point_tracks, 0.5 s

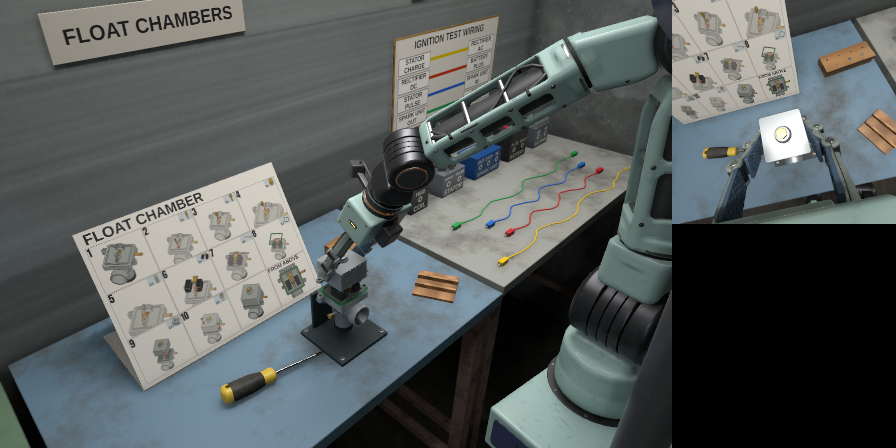R 14 68 926, -31 56 77, 74 -37 57, 65. Base. Camera 719, -3 -86 -52
0: (366.1, 223.4, 0.834)
1: (325.0, 270.3, 0.902)
2: (359.1, 251.0, 0.950)
base: (0.000, 0.000, 0.000)

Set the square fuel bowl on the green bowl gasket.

0: (365.0, 235.3, 0.846)
1: (326.5, 279.5, 0.917)
2: (356.4, 262.1, 0.960)
